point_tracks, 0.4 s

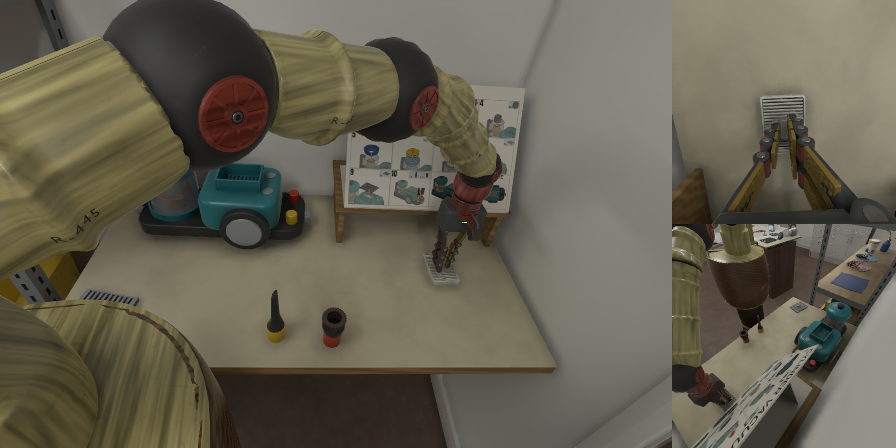R 268 92 941, -8 75 65, -99 1 -14, 11. Camera 703, 8 -75 -65
0: (456.0, 223.9, 0.863)
1: (448.0, 259.8, 0.943)
2: (436.2, 260.1, 0.939)

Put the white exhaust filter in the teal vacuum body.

0: (455.1, 223.5, 0.861)
1: (445.2, 259.4, 0.941)
2: (437.4, 259.6, 0.939)
